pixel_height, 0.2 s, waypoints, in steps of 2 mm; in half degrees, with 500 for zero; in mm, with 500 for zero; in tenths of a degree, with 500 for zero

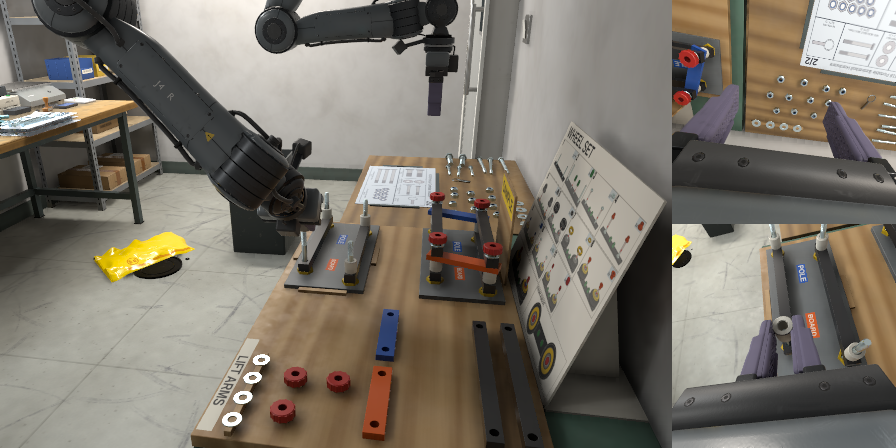R -62 353 868, 14 60 79, 99 0 -17, 20. L 227 217 1239, 0 100 0, 19 0 98, 94. Base. Camera 1267, 0 38 92, 100 1 0

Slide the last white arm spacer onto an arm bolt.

R302219457503500500490 L434105525 B500500500
